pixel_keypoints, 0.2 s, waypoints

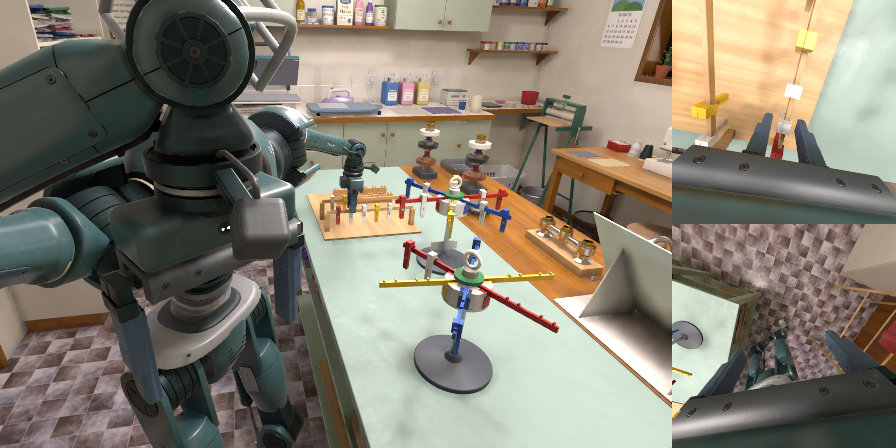R -86 89 318, -3 90 44, -70 30 -65, 110. L 56 -60 1451, -3 90 43, 20 43 -88, 32. Base. Camera 1511, 3 -90 -44

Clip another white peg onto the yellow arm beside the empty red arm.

R373456500 L516426500516479500513470500 B500500500
